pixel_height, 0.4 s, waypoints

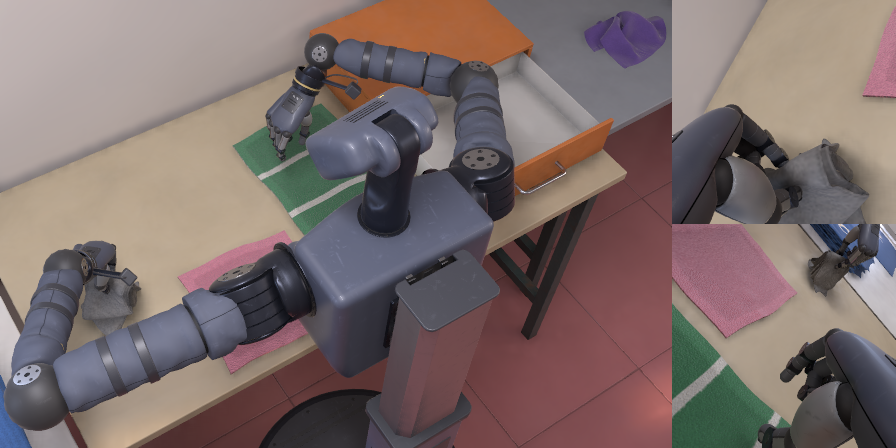R -28 1486 1290, 0 100 0, -65 0 -76, 29, tips 15 16 124, 15 77 125, 6 43 74, -10 40 66, -22 39 60. L -377 1533 975, 0 100 0, -12 0 -99, 3, tips 14 -32 123, 17 -54 124, 6 -45 63, -10 -42 57, -22 -42 51. Base. Camera 1615, 4 80 59, 100 -4 0

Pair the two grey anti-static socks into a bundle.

R291147129t500500500m500500500r500500500l500500500 L111256110485500502497t504471489i504525488m500500500r500499499l501501501 B500500500
